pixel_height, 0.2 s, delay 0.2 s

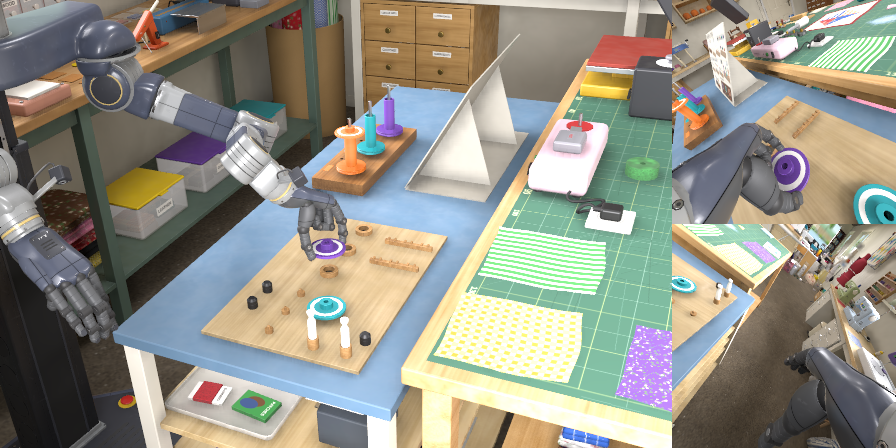R -402 636 918, 0 100 0, 85 0 -53, 96, tips 15 -12 123, 21 106 124, 4 106 125, -13 107 122, -28 104 102. L -54 737 1256, 17 97 -19, -74 0 -68, 42, tips 15 -8 124, 15 -86 126, 6 -45 63, -10 -43 56, -22 -42 51. Base. Camera 808, -2 48 88, 100 5 0

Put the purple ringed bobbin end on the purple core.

R079313173 L332220096500500500485t501482499i501519499m500500500r500500500l500500500 B500500500
